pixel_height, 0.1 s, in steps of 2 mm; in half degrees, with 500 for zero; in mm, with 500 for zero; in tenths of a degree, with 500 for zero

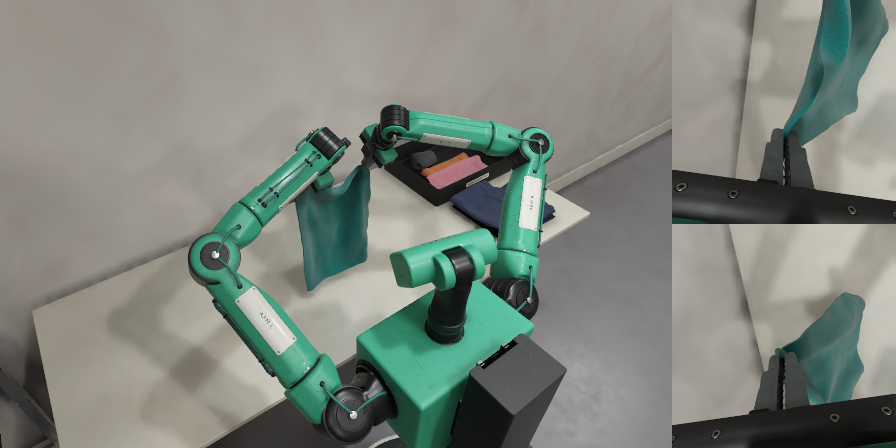R 66 763 1162, -30 85 43, 48 53 -70, 4. L -105 756 1045, -31 85 44, 49 53 -69, 3. Base. Camera 2039, -2 65 76, 100 3 0

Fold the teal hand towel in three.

R366162638500500500499 L305185642500500500502 B500500500
